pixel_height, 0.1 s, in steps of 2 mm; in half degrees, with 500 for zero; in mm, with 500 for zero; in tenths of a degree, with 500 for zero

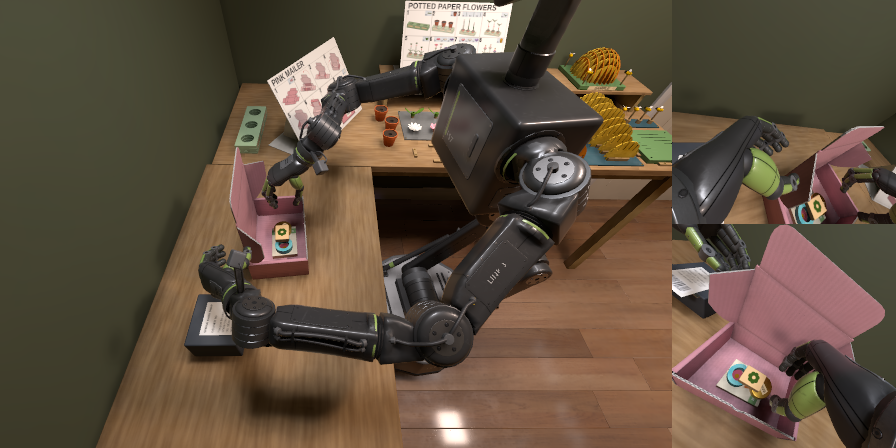R -121 619 580, -1 100 -8, -99 -2 -14, 38, tips 15 22 124, 21 75 125, 4 75 125, -12 76 122, -27 78 109. L -209 568 385, 8 42 90, 99 -10 -4, 42, tips 15 -18 124, 21 -76 125, 4 -76 125, -13 -76 121, -27 -78 109. Base. Camera 1533, 2 77 63, 100 -2 0

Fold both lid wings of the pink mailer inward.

R290182463472497490504t500497500i500501500m499500500r499500500l500500500 L232249483500500500499t500500500i500500500m500500500r500500500l500500500 B500500500
